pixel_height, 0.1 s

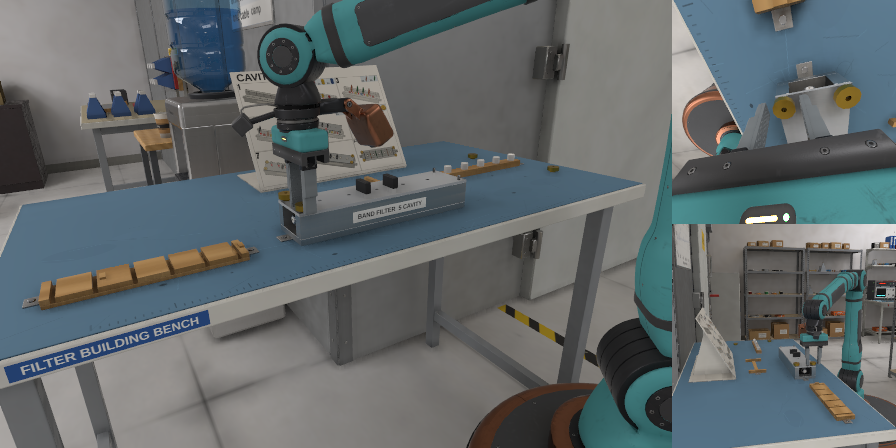R -62 222 687, 0 100 0, -50 0 87, 40. Camera 295, -1 36 93, 100 4 0

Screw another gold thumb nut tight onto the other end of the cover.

R302198078500500500500
